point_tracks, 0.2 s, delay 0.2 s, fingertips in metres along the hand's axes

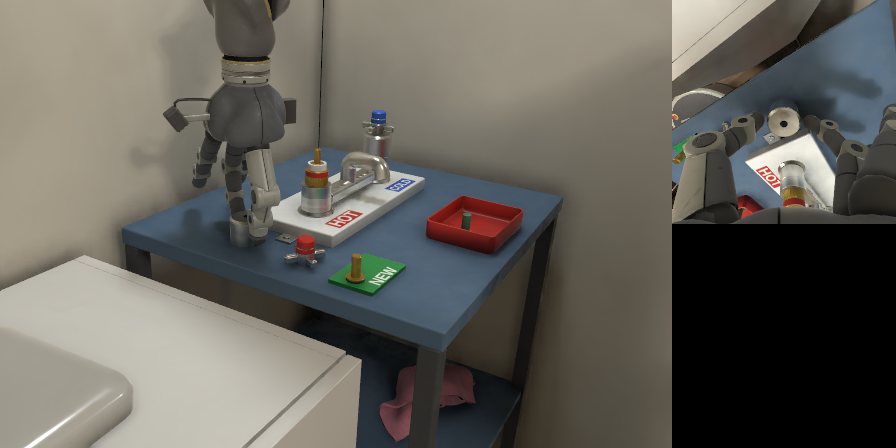R -117 -12 883, -4 92 38, -44 -36 82, 54, tips 0 -39 176, 30 125 157, 0 38 178, -30 125 157. Base. Camera 369, 4 -92 -38
0: (245.6, 125.0, 0.837)
1: (256.1, 224.0, 0.853)
2: (237.6, 204.4, 0.914)
3 thumb: (0.000, -0.039, 0.176)
4 index: (0.030, 0.125, 0.157)
5 middle: (0.000, 0.038, 0.178)
6 ring: (-0.030, 0.125, 0.157)
base: (0.000, 0.000, 0.000)

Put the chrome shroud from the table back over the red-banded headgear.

0: (245.5, 129.8, 0.840)
1: (255.9, 228.4, 0.855)
2: (237.3, 208.5, 0.916)
3 thumb: (0.000, -0.040, 0.176)
6 ring: (-0.030, 0.124, 0.157)
